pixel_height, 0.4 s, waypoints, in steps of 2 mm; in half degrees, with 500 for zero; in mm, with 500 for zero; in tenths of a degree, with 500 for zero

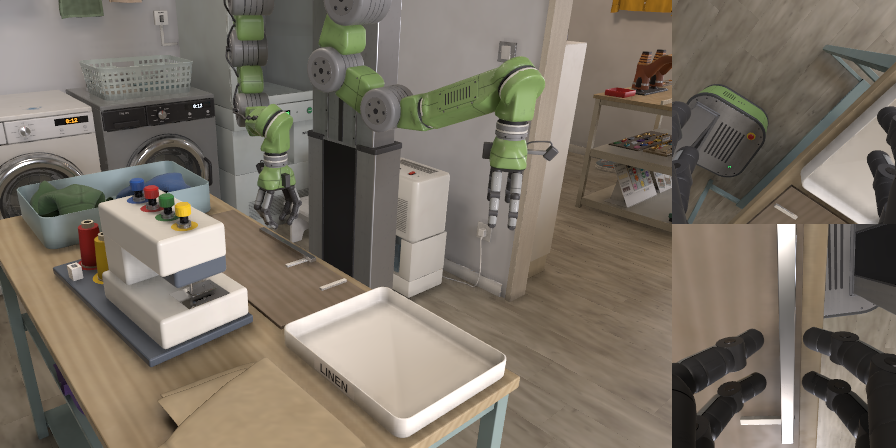R -141 577 1376, 2 100 -2, 79 -1 61, 27, tips 18 -21 147, 18 22 146, -18 21 146, -18 -22 146. L 341 424 1087, 0 100 0, -23 0 -97, 126, tips 18 74 147, 18 -74 147, -18 -74 147, -18 74 147. Base. Camera 1422, 1 39 92, 100 -1 0

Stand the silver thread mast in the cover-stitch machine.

R278221421500500500501t500500500i500500500m500500500r500500500 L500208499500500500500 B500500500
